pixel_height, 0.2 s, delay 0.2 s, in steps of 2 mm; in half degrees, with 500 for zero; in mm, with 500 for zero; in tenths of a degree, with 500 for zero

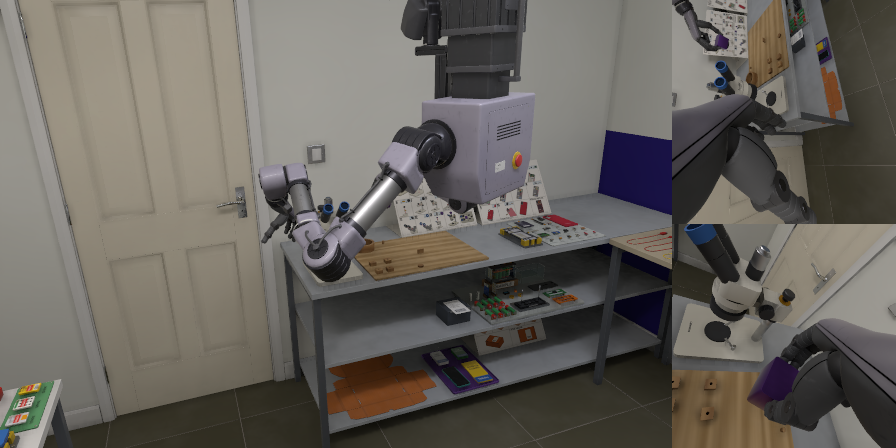R 174 575 1959, 0 100 1, -97 0 25, 43, tips 15 18 124, 23 76 125, 5 76 125, -12 43 55, -28 40 50. L -198 525 1403, -42 90 7, -61 -23 -76, 96, tips 15 12 123, 26 -106 124, 5 -106 125, -16 -106 122, -40 -102 103. Base. Camera 1639, -2 33 94, 100 5 0

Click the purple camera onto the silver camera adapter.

R358187560499470500485t505543484i498477495m500478493r500500500l500499500 L278237557500500500499t500500500i500499500m500500500r500500500l500500500 B500500500
